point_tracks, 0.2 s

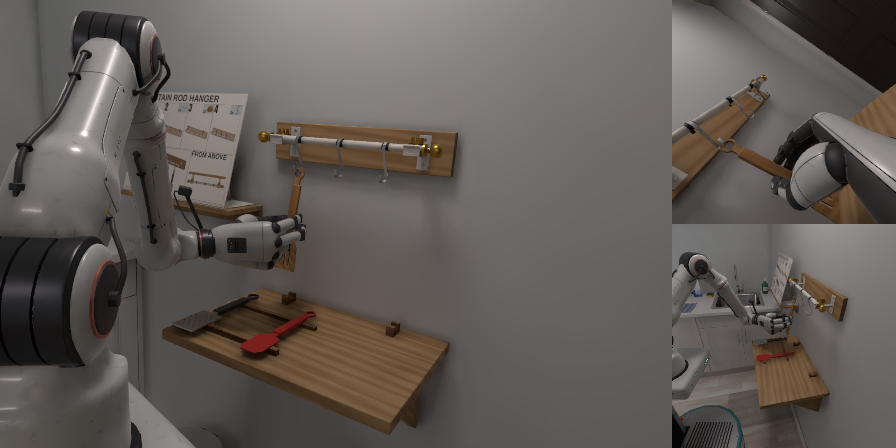R -109 -7 1034, 51 -22 83, 86 17 -49, 16, tips 21 46 176, 33 84 178, 8 84 177, -15 61 80, -31 59 72. Base. Camera 448, 7 -98 -20
0: (255.3, 232.3, 0.934)
1: (282.9, 219.0, 1.043)
2: (295.1, 221.5, 1.025)
3: (0.021, 0.046, 0.176)
4: (0.033, 0.084, 0.178)
5: (0.008, 0.084, 0.177)
6: (-0.015, 0.061, 0.080)
7: (-0.031, 0.059, 0.072)
base: (0.000, 0.000, 0.000)

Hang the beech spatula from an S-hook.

0: (260.8, 240.1, 0.953)
1: (289.3, 220.8, 1.053)
2: (296.5, 222.3, 1.043)
3: (0.026, 0.073, 0.167)
4: (0.031, 0.067, 0.172)
5: (0.008, 0.074, 0.173)
6: (-0.015, 0.060, 0.080)
7: (-0.030, 0.059, 0.072)
